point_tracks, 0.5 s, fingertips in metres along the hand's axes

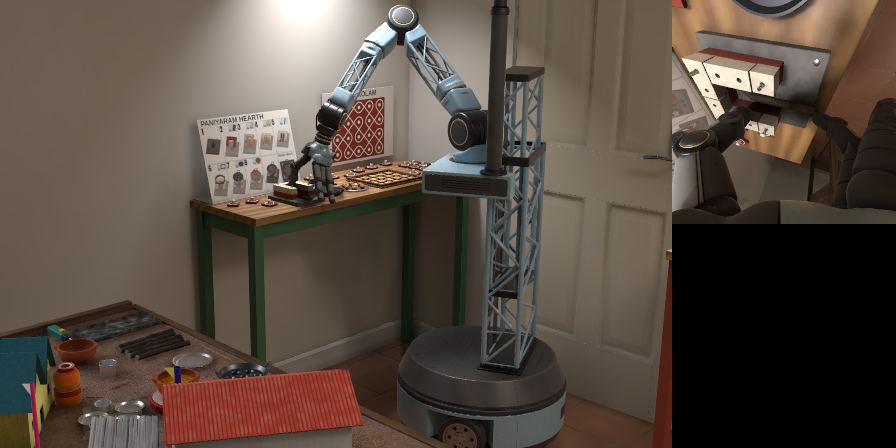R -117 -128 3314, -38 91 19, 68 41 -61, 84, tips 0 -57 176, 30 120 161, 0 50 178, -30 120 161. Base. Camera 770, 0 -97 -25
0: (314.8, 156.1, 3.291)
1: (292.7, 181.5, 3.346)
2: (311.9, 192.8, 3.283)
3 thumb: (0.000, -0.057, 0.176)
4 index: (0.030, 0.120, 0.161)
5 middle: (0.000, 0.050, 0.178)
6 ring: (-0.030, 0.120, 0.161)
base: (0.000, 0.000, 0.000)

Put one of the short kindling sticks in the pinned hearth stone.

3 thumb: (0.000, -0.056, 0.176)
4 index: (0.030, 0.125, 0.156)
5 middle: (0.000, 0.053, 0.178)
6 ring: (-0.030, 0.125, 0.157)
